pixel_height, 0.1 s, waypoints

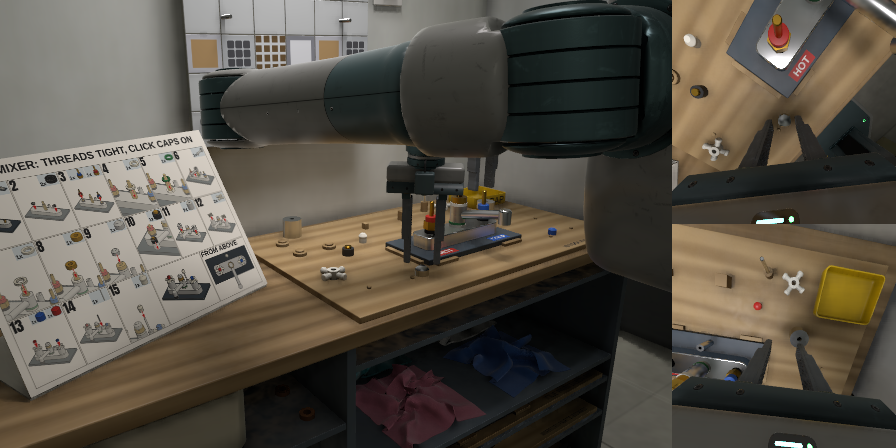R 339 298 1289, 0 100 0, 81 0 59, 45. L 152 350 948, 0 100 0, 98 0 -18, 41. Base. Camera 398, 0 29 96, 100 0 0

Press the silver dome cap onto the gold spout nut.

R480182101500501499500 L422266026499500500500 B500500500
